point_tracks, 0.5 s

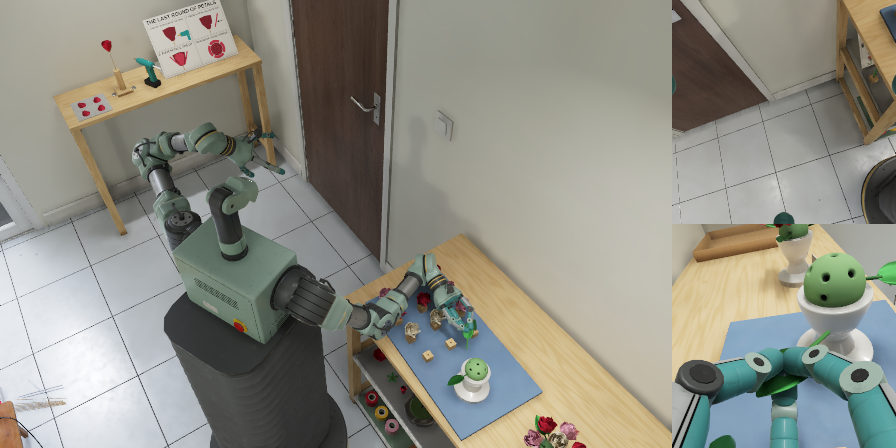R 409 323 1805, 48 79 -38, -73 60 32, 2, tips 0 -8 146, 7 3 146, -9 6 148. L -218 -201 1834, 65 18 73, 59 48 -65, 142, tips 0 82 147, 71 -41 147, -71 -41 147. Base. Camera 1708, -4 -67 -74
0: (444.9, 294.4, 1.850)
1: (469.1, 324.6, 1.801)
2: (463.4, 328.5, 1.808)
3: (0.000, -0.008, 0.146)
4: (0.007, 0.003, 0.146)
5: (-0.009, 0.006, 0.148)
10: (236.8, 148.9, 1.745)
11: (279.8, 170.3, 1.781)
12: (253.5, 149.2, 1.886)
13: (0.000, 0.082, 0.147)
14: (0.071, -0.041, 0.147)
15: (-0.071, -0.041, 0.147)
base: (0.000, 0.000, 0.000)

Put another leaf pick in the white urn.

0: (445.0, 300.8, 1.846)
1: (472.1, 328.7, 1.794)
2: (467.1, 332.8, 1.796)
3: (0.000, -0.005, 0.144)
4: (0.002, 0.003, 0.144)
5: (-0.001, 0.000, 0.143)
10: (236.8, 148.9, 1.745)
11: (279.8, 170.4, 1.781)
12: (253.5, 149.1, 1.886)
